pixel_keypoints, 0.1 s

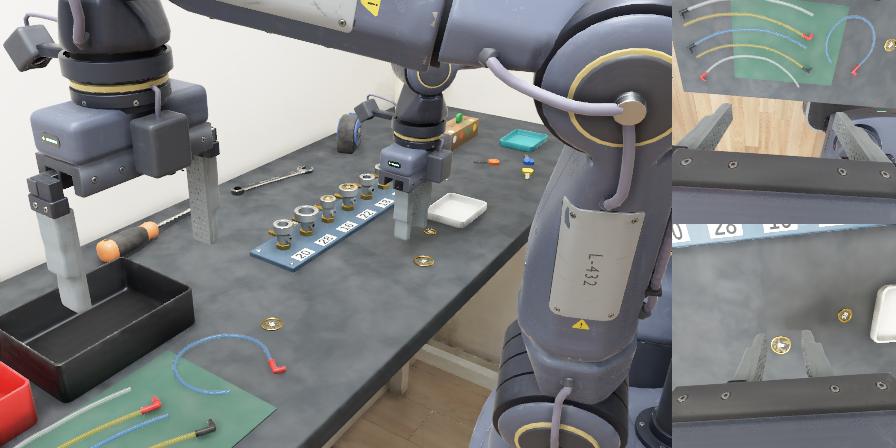R 104 0 935, -2 89 46, 59 -36 72, 37. L -141 24 499, 0 89 45, 59 -36 73, 110. Camera 465, 0 -89 -45

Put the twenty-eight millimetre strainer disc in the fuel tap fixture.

R586396492571530491592507492 L287310500373500500234604500
